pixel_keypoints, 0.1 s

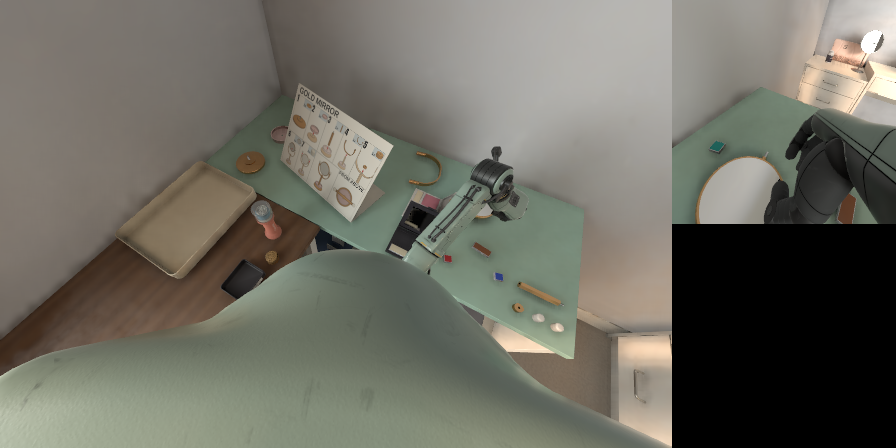R 525 -63 755, 13 10 99, 91 38 -16, 21, tips 22 28 128, 23 84 130, 8 53 89, -13 48 80. Base. Camera 719, 0 -48 -88

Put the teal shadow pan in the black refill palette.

R677448554647456546662463545t500500500m500500500r500500500 B500500500
